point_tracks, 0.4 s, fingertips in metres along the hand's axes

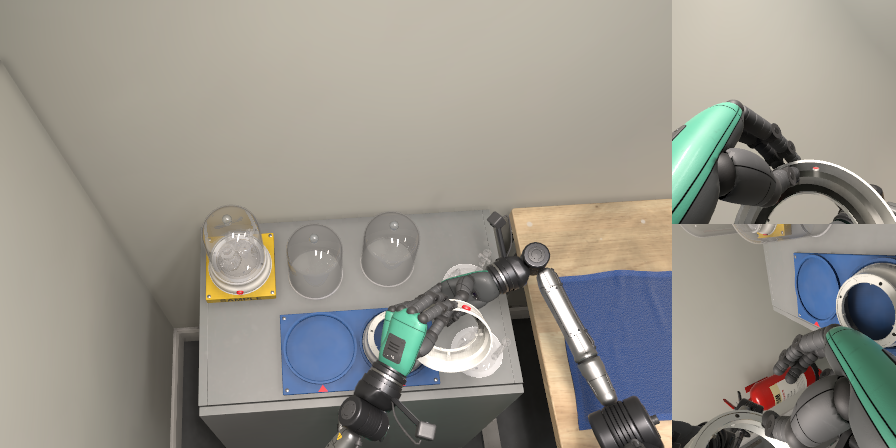R 170 161 1241, -64 49 -60, -62 14 77, 36, tips 15 21 124, 24 73 125, 6 72 125, -10 41 66, -22 40 59. L 180 136 1124, 69 -40 60, 8 87 49, 0, tips 16 -41 124, 24 -53 125, 6 -50 125, -10 -43 55, -22 -42 51. Camera 1406, 1 -44 -90
0: (465.3, 277.3, 1.313)
1: (441.6, 312.3, 1.220)
2: (418.9, 313.5, 1.263)
3 thumb: (0.015, 0.021, 0.124)
4 index: (0.024, 0.073, 0.125)
5 middle: (0.006, 0.072, 0.125)
6 ring: (-0.010, 0.041, 0.066)
7 little: (-0.022, 0.040, 0.059)
10: (398.8, 344.3, 1.053)
11: (446.0, 311.6, 1.129)
12: (446.0, 301.7, 1.119)
13 thumb: (0.016, -0.041, 0.124)
14 index: (0.024, -0.053, 0.125)
15 middle: (0.006, -0.050, 0.125)
16 ring: (-0.010, -0.043, 0.055)
17 little: (-0.022, -0.042, 0.051)

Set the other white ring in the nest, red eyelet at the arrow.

0: (466.4, 280.5, 1.309)
1: (440.6, 315.4, 1.218)
2: (421.3, 317.1, 1.256)
3 thumb: (0.015, 0.025, 0.124)
4 index: (0.024, 0.070, 0.125)
5 middle: (0.006, 0.067, 0.125)
6 ring: (-0.010, 0.041, 0.065)
7 little: (-0.021, 0.040, 0.059)
10: (398.8, 344.2, 1.053)
11: (446.0, 311.6, 1.130)
12: (446.0, 301.6, 1.120)
13 thumb: (0.019, -0.077, 0.103)
14 index: (0.019, -0.034, 0.116)
15 middle: (0.004, -0.030, 0.111)
16 ring: (-0.010, -0.042, 0.056)
